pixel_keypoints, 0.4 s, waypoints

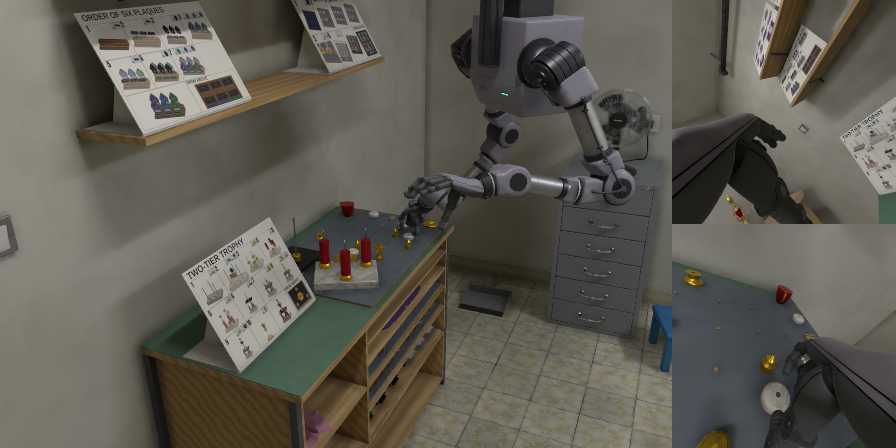R 277 34 2351, -9 94 33, -38 -34 86, 30, tips 16 15 109, 24 78 110, 5 43 74, -11 40 66, -27 38 60. L 217 -35 1495, -68 73 2, 71 65 26, 96, tips 15 12 123, 26 -105 124, 5 -106 125, -16 -106 122, -40 -102 103. Base. Camera 975, -4 -92 -38

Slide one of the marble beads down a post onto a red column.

R576475504574522506570517502t500500500i501500500m500500500r500500500l500500500 L622423500
